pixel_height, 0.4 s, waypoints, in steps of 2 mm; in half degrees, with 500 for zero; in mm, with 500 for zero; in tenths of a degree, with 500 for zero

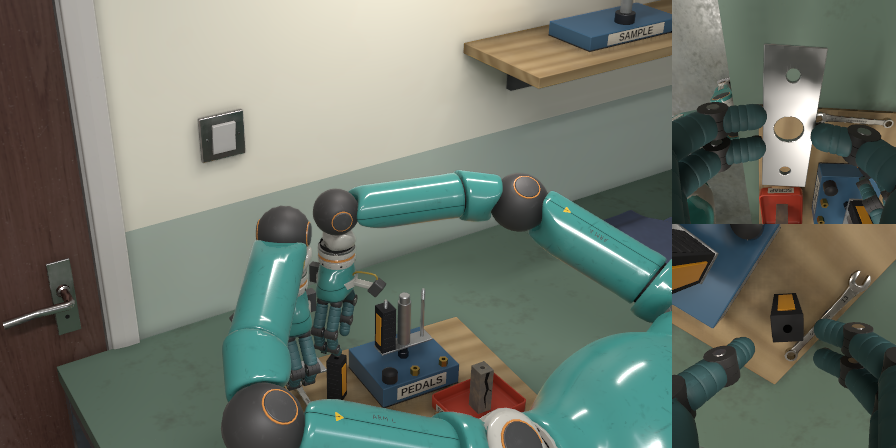R -11 958 1331, 0 100 -1, -40 -1 -92, 41, tips 0 -29 145, 12 29 147, -12 29 146. L -79 879 1131, -1 100 -1, -44 0 90, 27, tips 0 26 130, 12 -19 132, -12 -19 131. Base. Camera 1962, -1 49 87, 100 1 0

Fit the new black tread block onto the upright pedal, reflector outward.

R336358480500500500490t500508499i500494499m500494499 L289373541500500500485t500491494i500506498m500506497 B500500500
